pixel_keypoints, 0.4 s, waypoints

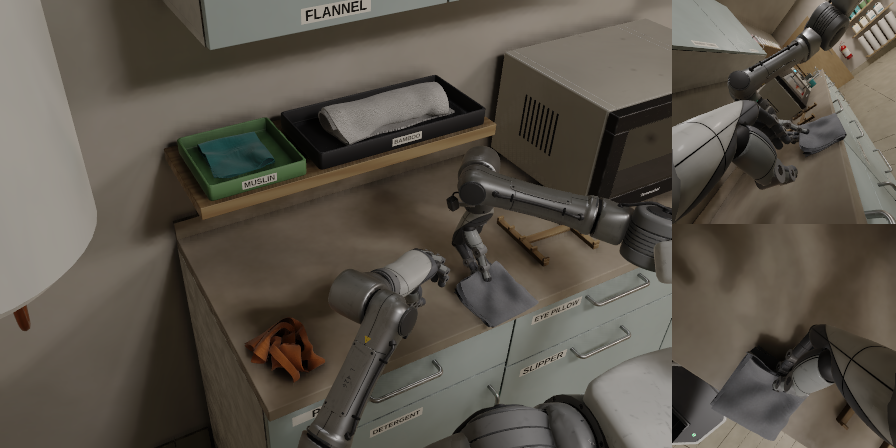R 308 107 1444, 37 93 -5, -35 19 92, 0, tips 17 40 136, 26 55 136, 8 57 137, -11 52 132. L 178 126 1310, 32 41 85, -62 77 -14, 35, tips 14 -25 134, 25 -76 135, 7 -76 135, -11 -77 131. Base. Camera 996, -1 -80 -61

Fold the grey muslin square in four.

R622492500t501504498i500503500m499500498r500507500 L578564500584612500600582500t500500500i500500500m500500500r500501500 B500500500
